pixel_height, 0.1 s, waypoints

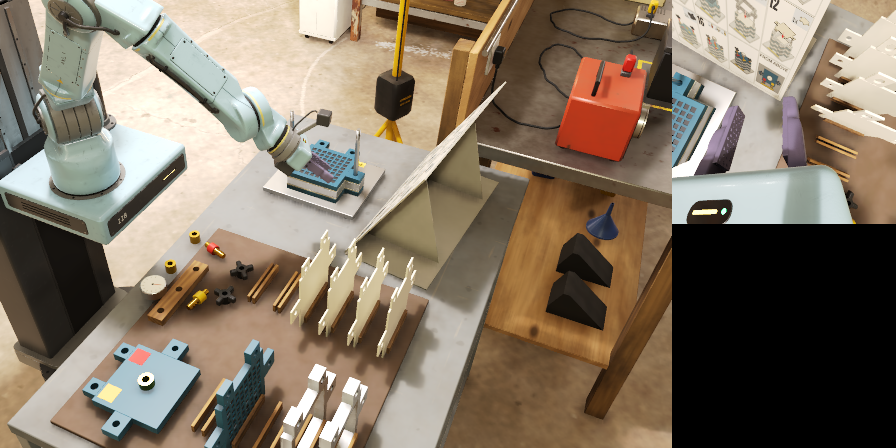R 12 758 992, 77 64 -5, 13 -24 -96, 42. Base. Camera 962, 3 66 75, 100 -4 0

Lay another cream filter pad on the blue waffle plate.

R318193190506514482500 B500500500
